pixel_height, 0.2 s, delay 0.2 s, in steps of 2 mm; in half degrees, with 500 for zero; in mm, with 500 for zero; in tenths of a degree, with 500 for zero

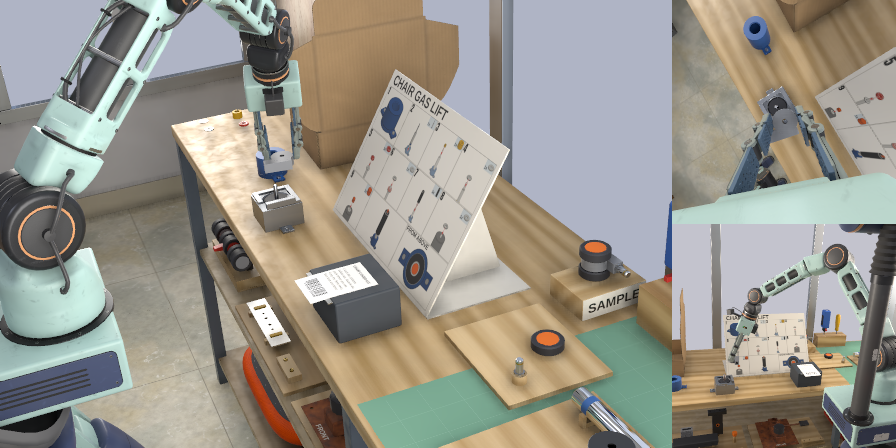R -162 723 1629, -3 93 36, 100 0 8, 40. Base. Camera 1668, -4 48 88, 100 8 0

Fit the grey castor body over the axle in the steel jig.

R272157457500478500491 B500500500
